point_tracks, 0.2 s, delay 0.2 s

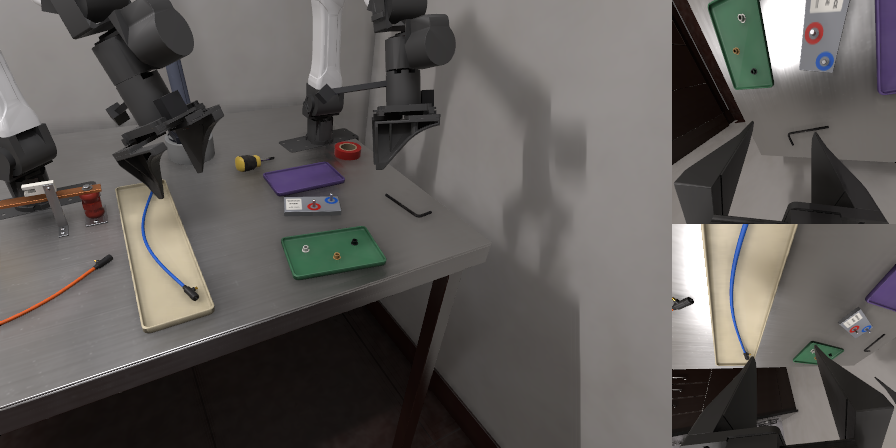R -238 -68 632, 38 83 42, 52 -56 64, 75. L 74 -110 730, 5 97 25, 4 -25 97, 75. Camera 425, 5 -82 -57
0: (130.5, 102.1, 0.582)
1: (151.7, 194.0, 0.601)
2: (199.8, 162.7, 0.663)
10: (375.5, 87.0, 0.700)
11: (375.8, 156.8, 0.776)
12: (379.1, 162.3, 0.684)

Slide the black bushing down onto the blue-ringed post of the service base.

0: (169.8, 103.4, 0.614)
1: (206.6, 185.5, 0.632)
2: (231.4, 155.4, 0.705)
10: (369.3, 94.5, 0.672)
11: (381.5, 166.4, 0.741)
12: (357.6, 173.3, 0.661)
